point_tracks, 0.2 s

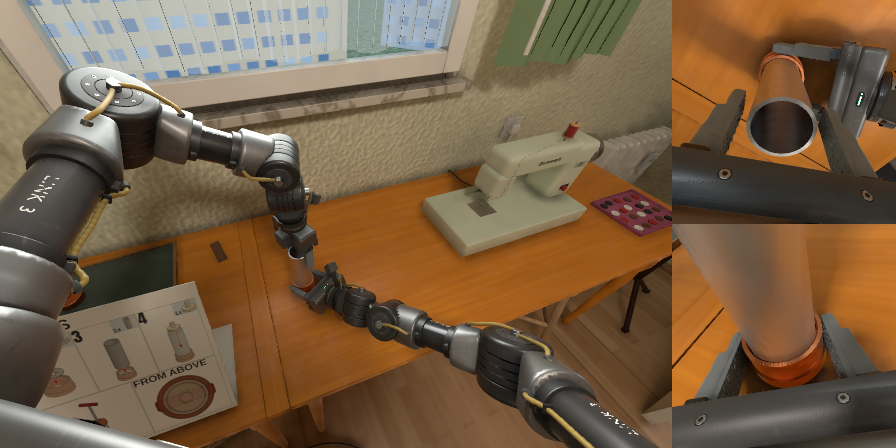R -95 163 794, -72 -16 68, 63 -56 54, 64. L -92 81 710, 4 68 73, 69 51 -52, 67. Base. Camera 1460, 0 -70 -71
0: (331.7, 293.7, 0.712)
1: (291.6, 289.8, 0.771)
2: (311.9, 270.3, 0.816)
10: (292.0, 222.5, 0.622)
11: (309.8, 264.4, 0.687)
12: (289.0, 245.1, 0.732)
base: (0.000, 0.000, 0.000)

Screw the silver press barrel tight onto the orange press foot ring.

0: (331.5, 293.9, 0.713)
1: (293.2, 288.3, 0.775)
2: (310.2, 272.1, 0.813)
10: (293.6, 222.2, 0.624)
11: (314.6, 259.0, 0.700)
12: (283.5, 250.7, 0.719)
